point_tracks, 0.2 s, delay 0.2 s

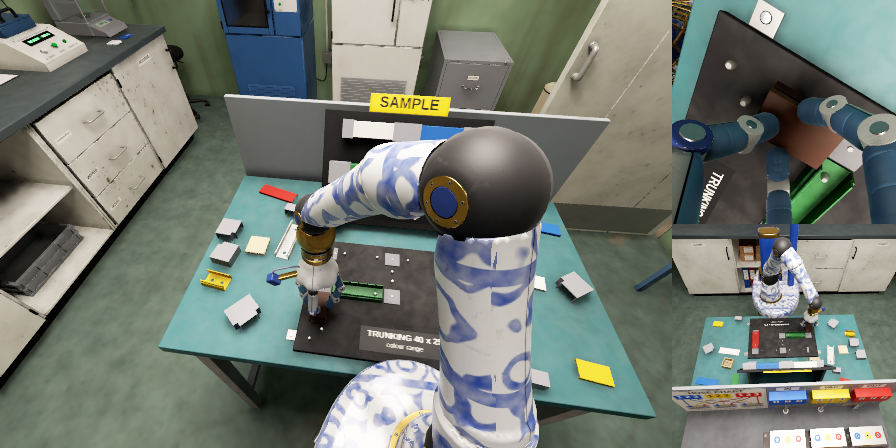R -41 182 684, -2 80 60, 16 -59 79, 25, tips 0 -13 143, 22 7 147, -24 8 147. Base. Camera 1552, 0 -66 -76
0: (315.9, 265.4, 0.612)
1: (314.9, 311.1, 0.666)
2: (318.9, 295.3, 0.702)
3: (0.000, -0.013, 0.143)
4: (0.022, 0.007, 0.147)
5: (-0.024, 0.008, 0.147)
base: (0.000, 0.000, 0.000)

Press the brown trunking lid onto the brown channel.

0: (316.2, 269.2, 0.623)
1: (315.8, 311.1, 0.684)
2: (318.5, 300.7, 0.707)
3: (0.000, -0.012, 0.143)
4: (0.008, 0.004, 0.141)
5: (-0.010, 0.005, 0.142)
